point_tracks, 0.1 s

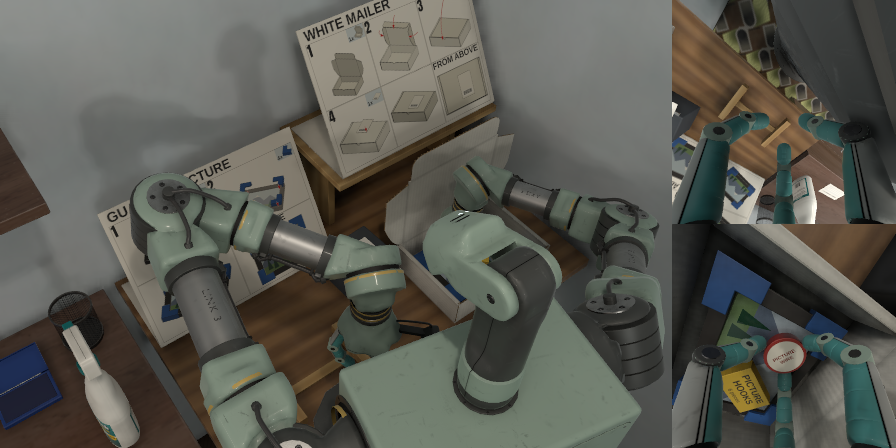R 244 71 1490, -10 65 75, -58 -65 48, 48, tips 0 -31 146, 28 16 147, -27 17 147. L 50 222 1098, 0 67 74, 32 70 -63, 39, tips 0 27 146, 24 -14 147, -24 -14 147. Base. Camera 2056, 0 -67 -75
0: (461.5, 219.8, 1.400)
1: (458.8, 266.9, 1.474)
2: (437.9, 245.6, 1.507)
3: (0.000, -0.031, 0.146)
4: (0.028, 0.016, 0.147)
5: (-0.027, 0.017, 0.147)
10: (369.0, 320.5, 1.008)
11: (373.2, 378.7, 1.079)
12: (360.1, 347.7, 1.116)
13: (0.000, 0.027, 0.146)
14: (0.024, -0.014, 0.147)
15: (-0.024, -0.014, 0.147)
base: (0.000, 0.000, 0.000)

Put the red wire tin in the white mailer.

0: (461.5, 219.7, 1.400)
1: (459.9, 268.0, 1.472)
2: (436.8, 244.5, 1.508)
3: (0.000, -0.036, 0.146)
4: (0.031, 0.017, 0.146)
5: (-0.031, 0.019, 0.147)
10: (369.1, 320.5, 1.008)
11: (373.3, 378.8, 1.079)
12: (360.2, 347.7, 1.116)
15: (-0.025, -0.014, 0.147)
